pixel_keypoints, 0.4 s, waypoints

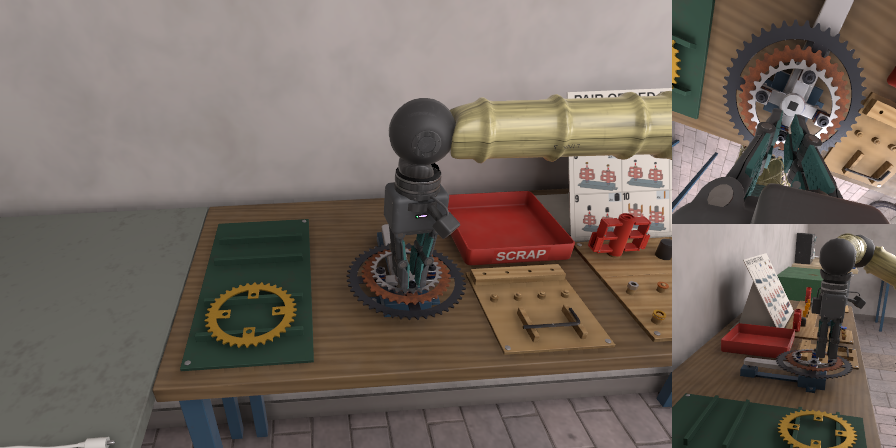R 116 72 733, 1 84 55, 98 -11 14, 15. Camera 558, -2 -84 -55

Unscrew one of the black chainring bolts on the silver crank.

R586470499570561514589574482
